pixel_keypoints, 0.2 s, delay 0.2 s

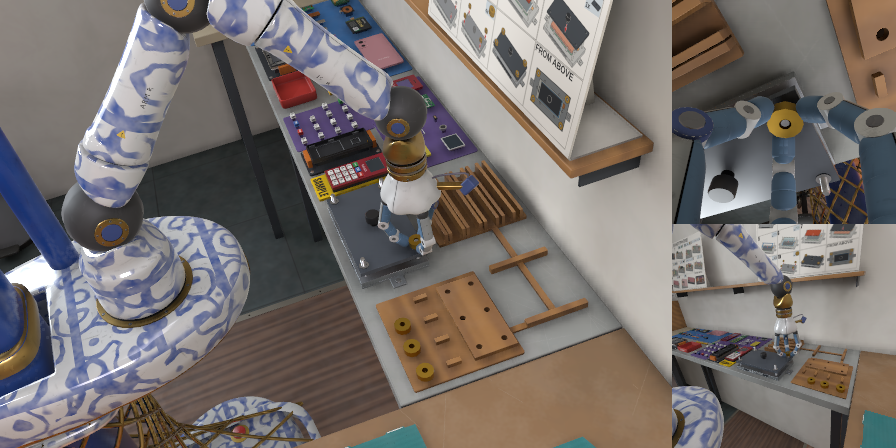R 132 25 1108, 17 71 68, -62 62 -49, 20, tips 0 -17 146, 16 9 145, -16 9 146. Base. Camera 1695, -17 -72 -68

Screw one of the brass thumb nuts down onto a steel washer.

R573439499585509501573535496t500498500i501500500m498501500 B500500500
